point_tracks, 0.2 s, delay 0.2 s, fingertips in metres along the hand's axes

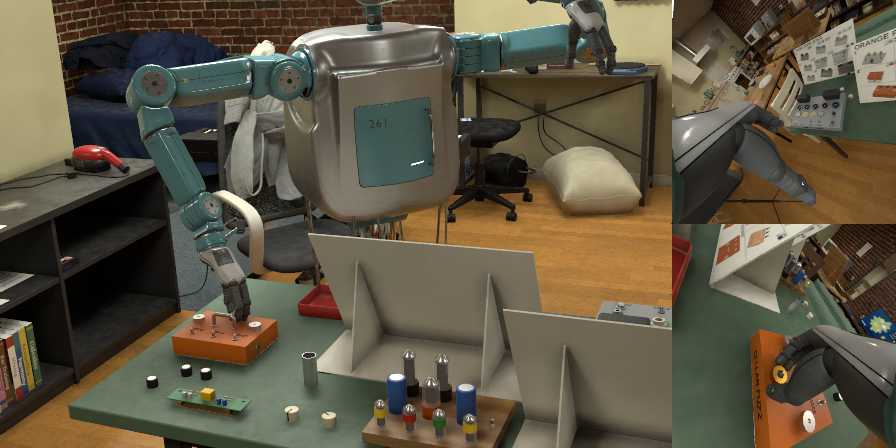R -208 183 1896, 6 95 31, 47 24 -85, 31, tips 15 23 124, 24 69 125, 6 70 125. L 533 -337 1952, 6 95 31, -41 -26 88, 96, tips 15 12 123, 21 -106 124, 4 -106 125. Base. Camera 807, -6 -95 -31
0: (228.6, 256.9, 1.859)
1: (229.8, 307.4, 1.918)
2: (239.1, 315.5, 1.874)
3 thumb: (0.015, 0.023, 0.124)
4 index: (0.024, 0.069, 0.125)
5 middle: (0.006, 0.070, 0.125)
10: (587.1, 7.0, 1.915)
11: (568.4, 61.8, 2.003)
12: (603.6, 67.7, 1.901)
13 thumb: (0.015, 0.012, 0.123)
14 index: (0.021, -0.106, 0.124)
15 middle: (0.004, -0.106, 0.125)
base: (0.000, 0.000, 0.000)

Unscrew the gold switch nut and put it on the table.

0: (228.7, 258.2, 1.860)
1: (230.0, 308.7, 1.919)
2: (239.0, 316.6, 1.876)
3 thumb: (0.016, 0.024, 0.124)
5 middle: (0.006, 0.069, 0.125)
10: (587.0, 7.0, 1.915)
11: (568.3, 61.7, 2.003)
12: (603.5, 67.7, 1.901)
